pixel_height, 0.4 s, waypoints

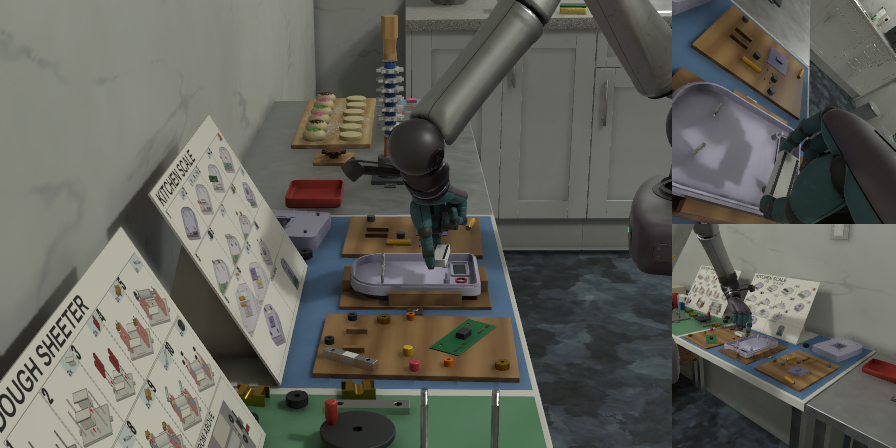R 137 563 1494, 11 99 6, 25 -8 97, 33, tips 15 14 125, 15 79 125, 7 45 65, -10 42 57, -22 41 53. Base. Camera 641, -1 33 94, 100 2 0

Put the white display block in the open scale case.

R453252051504480494485t501507499i501492499m500500500r500500500l500500500
